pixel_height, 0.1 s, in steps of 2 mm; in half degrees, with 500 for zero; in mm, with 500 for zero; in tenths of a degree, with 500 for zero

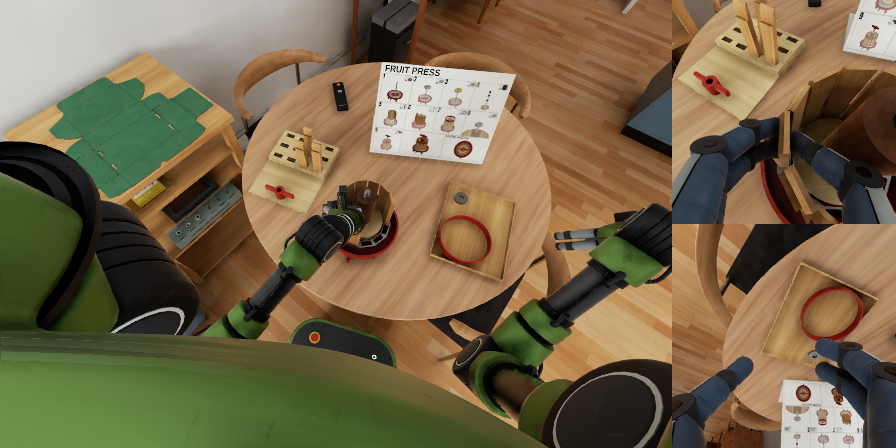R 553 619 252, -3 95 32, -100 0 -9, 55, tips 0 -36 145, 12 36 147, -12 35 147. L 9 704 382, -13 71 69, 99 8 10, 5, tips 0 11 144, 12 -10 146, -12 -13 147. Base. Camera 1619, 0 90 43, 100 0 0

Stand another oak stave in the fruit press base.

R576239500500500500501t500499500i500500500m500500500 L339208454500500500495t500483492i500517492m500521490 B500500500
